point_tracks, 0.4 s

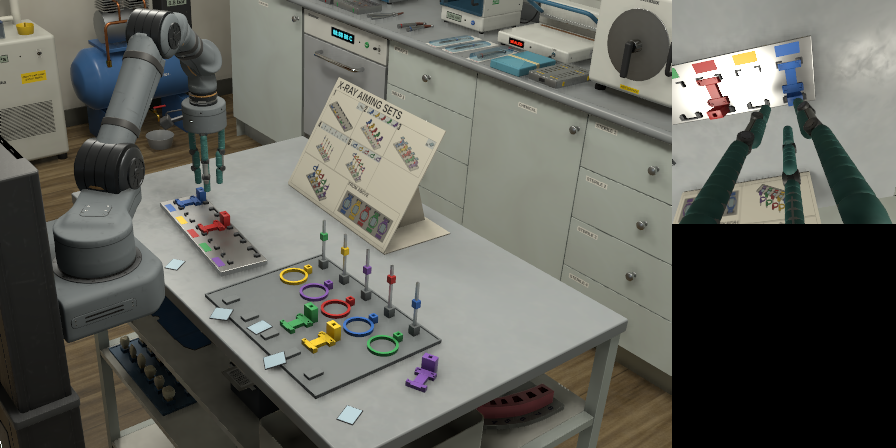R -304 -104 2054, -2 88 48, -88 -24 41, 42. Base. Camera 951, 2 -88 -47
0: (204.4, 132.6, 1.997)
1: (218.1, 182.3, 2.041)
2: (196.6, 176.6, 2.067)
base: (0.000, 0.000, 0.000)

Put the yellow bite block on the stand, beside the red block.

0: (227.8, 145.3, 1.890)
1: (241.9, 197.4, 1.935)
2: (218.7, 191.5, 1.959)
